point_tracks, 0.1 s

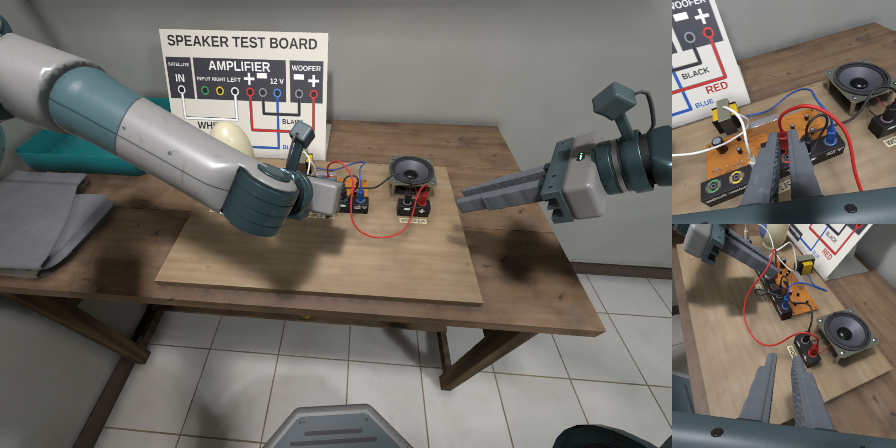R 221 -41 471, -59 15 80, 56 -63 53, 19. L -19 -84 578, 27 -22 94, 95 25 -21, 11. Camera 1289, 0 -65 -76
0: (555.8, 178.8, 0.375)
1: (464.8, 205.5, 0.461)
2: (472.2, 191.6, 0.481)
10: (303.8, 187.3, 0.465)
11: (332.9, 183.1, 0.575)
12: (318.6, 179.8, 0.581)

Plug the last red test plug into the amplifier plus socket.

0: (555.8, 178.8, 0.376)
1: (464.7, 205.5, 0.461)
2: (472.1, 191.6, 0.482)
10: (303.9, 188.8, 0.468)
11: (330.3, 183.7, 0.578)
12: (321.1, 181.6, 0.583)
